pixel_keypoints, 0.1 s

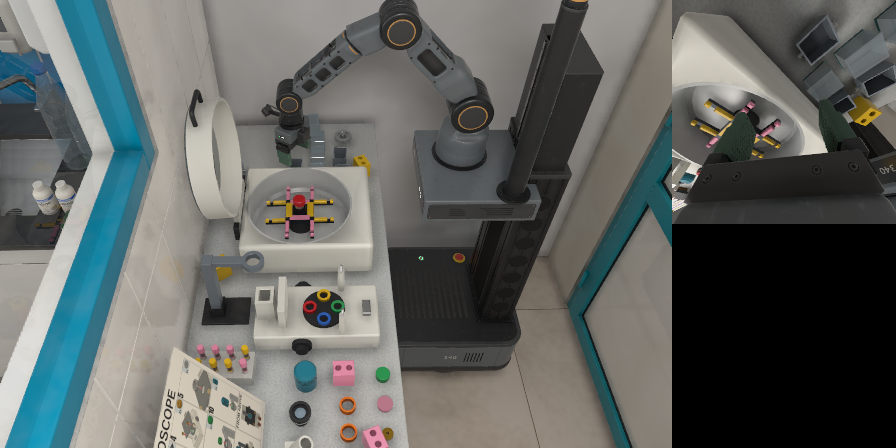R -120 -207 1603, 1 67 75, 52 -64 57, 79. Base. Camera 1228, 0 -67 -75

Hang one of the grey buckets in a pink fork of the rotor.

R454331531453398528461366532 B500500500
